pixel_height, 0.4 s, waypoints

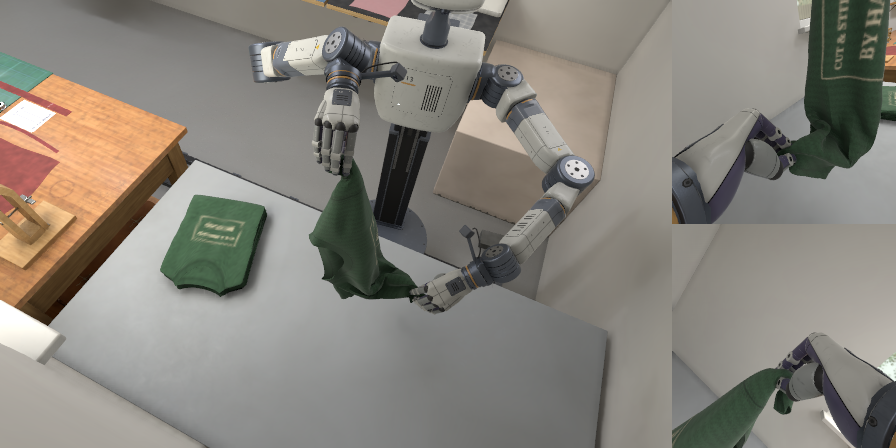R 35 585 502, -6 82 -57, -7 -58 -82, 1, tips 14 36 125, 21 52 126, 3 53 127, -13 48 122, -28 49 109. L 244 987 430, -45 88 17, 74 26 62, 1, tips 17 -34 124, 22 -51 126, 2 -49 127, -12 -47 122, -28 -49 109. Base. Camera 1299, 3 84 54, 100 -4 0

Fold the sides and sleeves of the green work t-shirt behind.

R343151753500500500499t507543476i497475487m502486492r500499500l500500500 L416292312500500500499t504458478i496525487m503514492r500500500l500499500 B500500500
